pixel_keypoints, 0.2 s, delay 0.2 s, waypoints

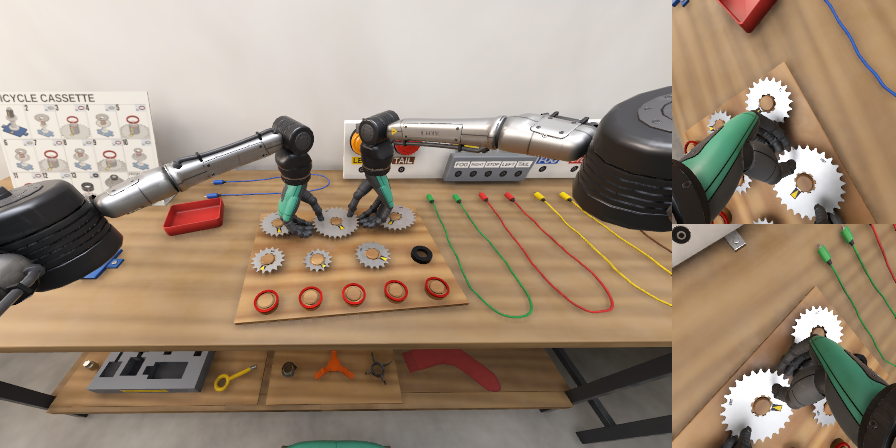R 55 -22 574, -56 70 45, 80 31 50, 21, tips 15 28 124, 21 64 126, 4 64 125, -12 65 122, -28 67 109. L -56 -8 558, 56 53 64, 81 -54 -25, 20, tips 15 -29 125, 21 -64 125, 4 -63 125, -12 -65 122, -27 -67 109. Base. Head 0 33. Camera 1277, 0 -75 -66

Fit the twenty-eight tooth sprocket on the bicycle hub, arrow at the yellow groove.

R548432505510482500524491507t500501499i500503500m499507502r500500500l500500500 L446450505487486502473502506t500500500i500500500m500494502r500500500l500500500 B500500500 E503501
